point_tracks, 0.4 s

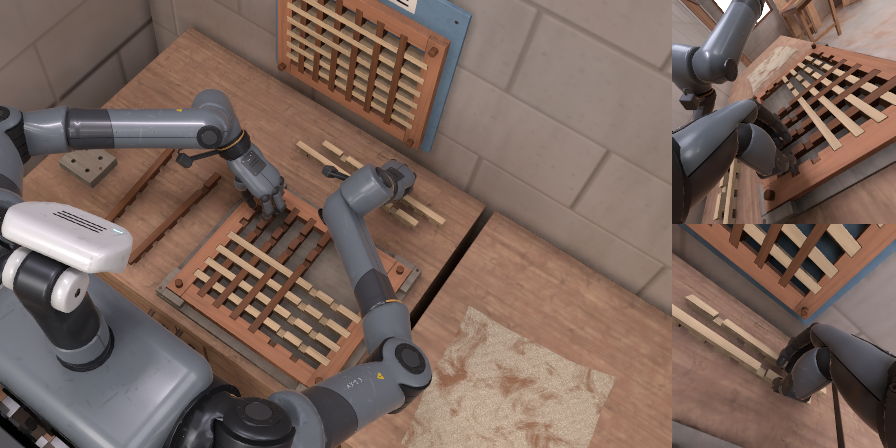R 101 -58 1588, -3 45 89, 62 -70 37, 17, tips 17 30 123, 25 64 124, 6 63 124, -13 41 67. L -149 -32 1523, -2 51 86, -82 -50 28, 18, tips 16 -29 123, 25 -64 125, 6 -64 124, -13 -41 66. Base. Camera 2264, 7 -48 -87
0: (390.6, 163.9, 1.480)
1: (379.3, 200.7, 1.581)
2: (390.2, 188.2, 1.595)
3: (0.017, 0.030, 0.123)
4: (0.025, 0.064, 0.124)
5: (0.006, 0.063, 0.124)
6: (-0.013, 0.041, 0.067)
10: (253.9, 171.0, 1.420)
11: (250.4, 201.4, 1.528)
12: (266.0, 211.3, 1.517)
13: (0.016, -0.029, 0.123)
14: (0.025, -0.064, 0.125)
15: (0.006, -0.064, 0.124)
16: (-0.013, -0.041, 0.066)
base: (0.000, 0.000, 0.000)

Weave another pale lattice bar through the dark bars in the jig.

0: (390.6, 163.9, 1.480)
1: (379.4, 200.6, 1.581)
2: (390.1, 188.2, 1.594)
3: (0.016, 0.030, 0.123)
4: (0.025, 0.063, 0.124)
10: (213.7, 142.7, 1.447)
11: (213.0, 174.5, 1.555)
12: (228.0, 184.3, 1.544)
13: (0.017, -0.029, 0.123)
15: (0.006, -0.063, 0.124)
